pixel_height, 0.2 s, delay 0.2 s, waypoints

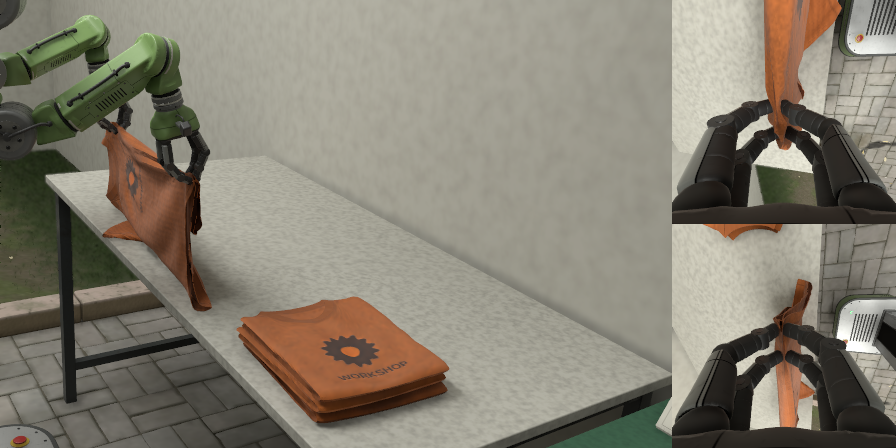R -267 489 1592, 24 96 14, -83 27 -49, 0, tips 19 -11 146, 18 5 147, -18 8 147, -18 -8 147. L -552 531 2104, 17 98 11, -85 20 -49, 1, tips 18 0 146, 18 -17 146, -18 -10 148, -18 6 148. Base. Camera 775, 3 34 94, 100 -8 0

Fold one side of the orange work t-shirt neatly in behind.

R186173286500500500499t500525486i500463474m500463475r500538474 L112126244500500500499t500475484i500537479m500539473r500462473 B501500500
